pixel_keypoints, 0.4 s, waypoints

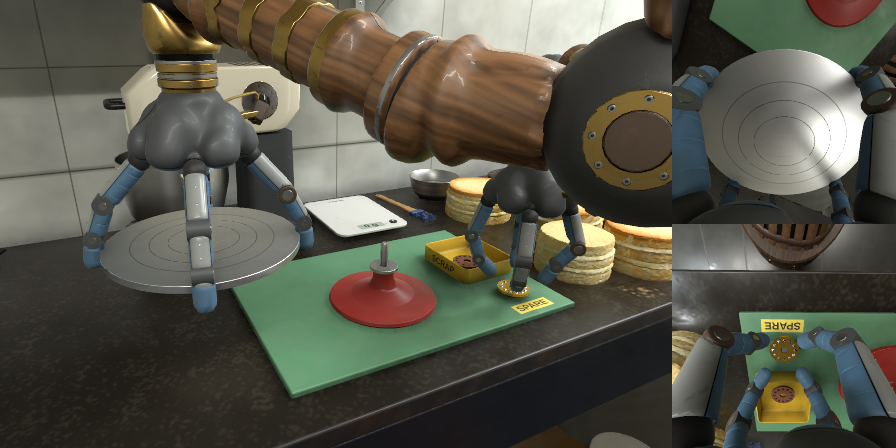R 288 72 755, -1 93 37, -95 -13 29, 62, tips 0 -41 178, 40 0 178, 0 40 178, -41 0 178. L -152 29 554, -1 93 37, 97 -8 23, 195, tips 0 117 174, 117 0 173, 0 -118 173, -119 0 173. Base. Camera 402, 1 -93 -37

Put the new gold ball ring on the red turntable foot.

R689483514701592514653581511t500504499i494500498m500494498r505500498 L359381498t498476507i474502508m498529508r533502510 B500500500
